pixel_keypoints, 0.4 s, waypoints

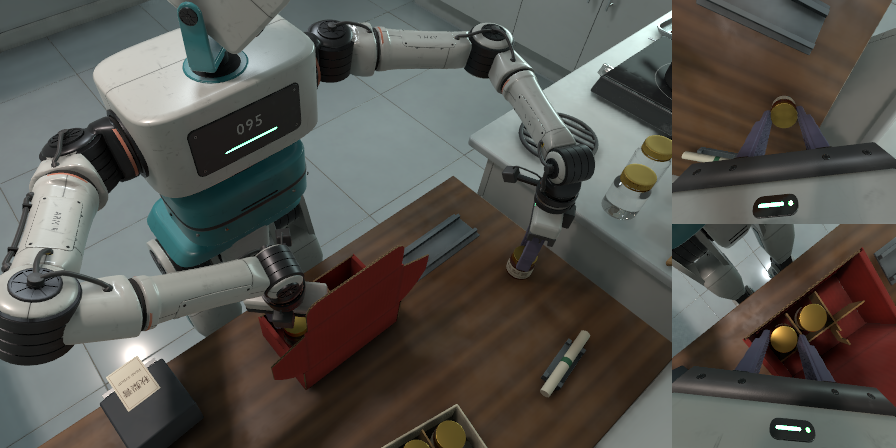R -76 183 961, 3 45 89, 99 9 -7, 53. L 391 62 1060, 0 62 78, 36 -73 58, 47. Base. Camera 928, 0 -62 -78

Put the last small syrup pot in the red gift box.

R450606483441635485474640485 L706481486691521485686553490 B500500500
